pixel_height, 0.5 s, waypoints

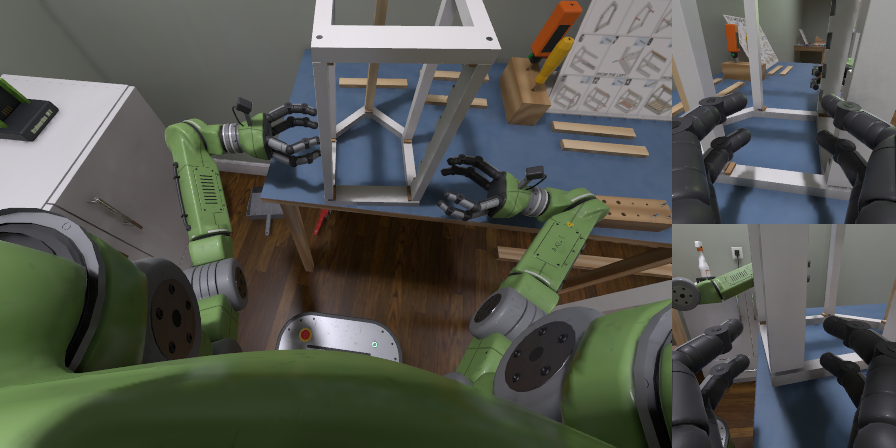R 233 468 324, -96 -2 26, 26 0 97, 67, tips 18 -42 147, 18 41 147, -18 42 147, -18 -41 147. L -52 424 423, 99 2 11, 11 1 -99, 62, tips 19 38 146, 18 -39 146, -18 -39 147, -18 39 146. Base. Camera 555, -1 90 44, 100 1 0

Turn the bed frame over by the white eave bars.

R445181087500499499500t500500500i500500500m500500500r500500500 L309132129500500499499t500501500i500500500m500500500r500500500 B501502500
